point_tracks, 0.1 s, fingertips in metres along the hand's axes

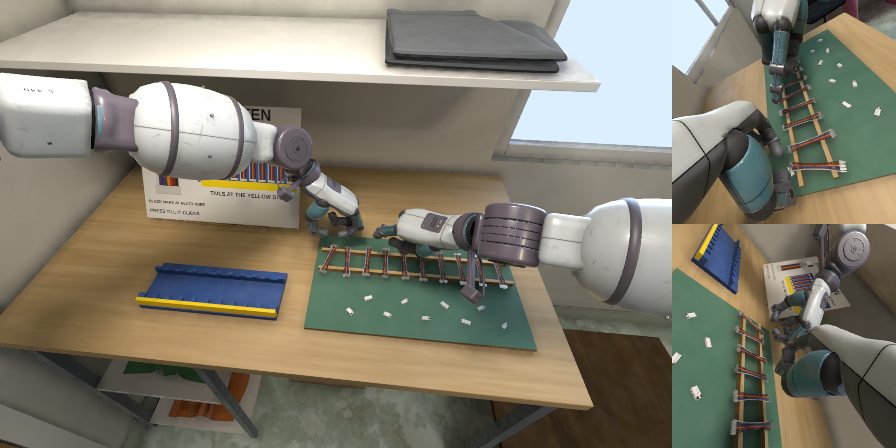R 167 48 706, 9 33 94, -82 -51 25, 0, tips 44 96 117, 41 136 150, 7 49 80. L -9 29 778, -12 73 68, -99 -1 -16, 8, tips 24 -38 133, 26 -79 135, 8 -54 92. Base. Head 0 46. Camera 630, 0 -70 -72
0: (420.7, 227.4, 0.593)
1: (415.8, 247.4, 0.703)
2: (407.7, 242.6, 0.708)
3 thumb: (0.044, 0.096, 0.117)
4 index: (0.041, 0.136, 0.150)
5 middle: (0.007, 0.049, 0.080)
10: (337.7, 195.9, 0.697)
11: (325.5, 235.0, 0.776)
12: (337.2, 235.1, 0.780)
13 thumb: (0.024, -0.038, 0.133)
14 index: (0.026, -0.079, 0.135)
15 middle: (0.008, -0.054, 0.092)
base: (0.000, 0.000, 0.000)
head: (-0.001, 0.798)

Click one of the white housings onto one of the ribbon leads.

0: (431.5, 227.0, 0.588)
1: (425.2, 247.4, 0.698)
2: (417.1, 242.4, 0.703)
4 index: (0.040, 0.135, 0.150)
10: (332.4, 206.1, 0.676)
11: (320.4, 242.6, 0.761)
12: (332.9, 244.7, 0.761)
13 thumb: (0.024, -0.037, 0.133)
14 index: (0.026, -0.080, 0.135)
15 middle: (0.008, -0.054, 0.093)
